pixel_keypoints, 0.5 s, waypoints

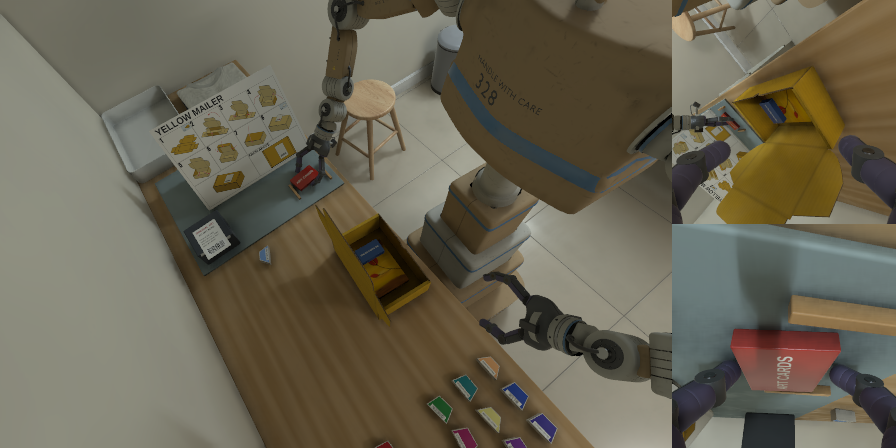R -103 -167 1162, -40 78 48, 68 60 -41, 65, tips 0 -40 146, 0 42 147. L 312 159 695, -38 -12 92, -3 99 12, 80, tips 0 49 147, 0 -48 147. Base. Camera 950, -11 -47 -88

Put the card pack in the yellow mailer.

R482380501463420497475433505t500510500i500499500 L705648500648650501652576500t500500500i500500500 B500500500
